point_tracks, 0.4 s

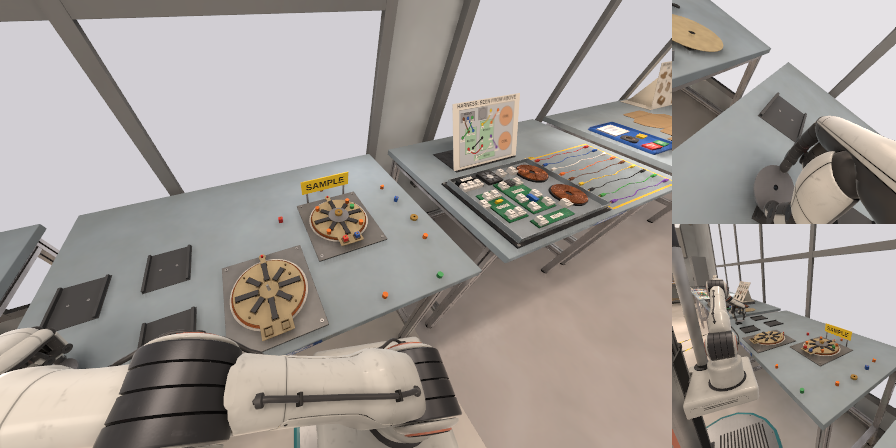R -630 332 492, -1 69 73, -37 -68 64, 30, tips 22 31 177, 23 101 178, 9 64 90, -14 61 80, -31 60 73. Base. Head -8 47. Camera 630, 0 -68 -73
0: (-12.7, 360.7, 0.405)
1: (43.2, 386.9, 0.476)
2: (53.4, 361.8, 0.508)
3: (0.022, 0.031, 0.177)
4: (0.023, 0.101, 0.178)
5: (0.009, 0.064, 0.090)
6: (-0.014, 0.061, 0.080)
7: (-0.031, 0.060, 0.073)
base: (0.000, 0.000, 0.000)
head: (-0.140, 0.819)

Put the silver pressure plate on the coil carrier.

0: (-11.3, 358.9, 0.404)
1: (46.0, 381.4, 0.480)
2: (53.1, 364.0, 0.502)
3: (0.023, 0.053, 0.172)
4: (0.024, 0.080, 0.173)
7: (-0.031, 0.060, 0.072)
head: (-0.138, 0.820)
